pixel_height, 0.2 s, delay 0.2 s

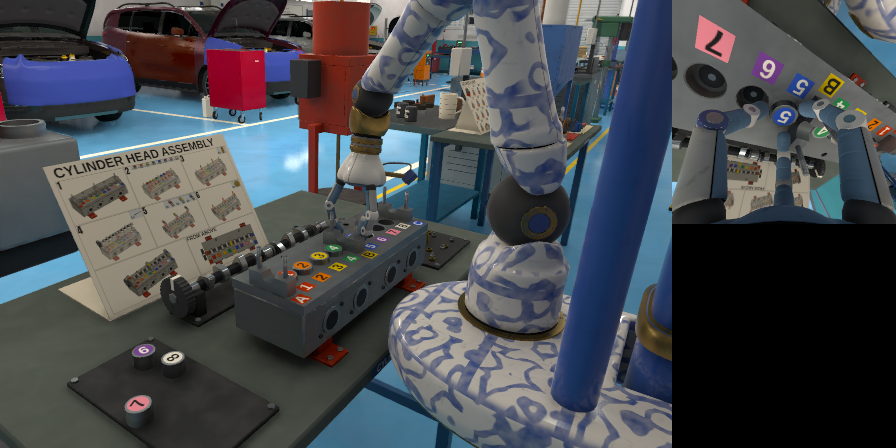R 45 359 884, -10 98 -15, -56 -18 -81, 41, tips 0 -28 146, 25 14 147, -25 14 147. Base. Camera 507, 1 37 93, 100 -2 0

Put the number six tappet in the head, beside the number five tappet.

R355210186500500500501i501500500m500500500 B500500500
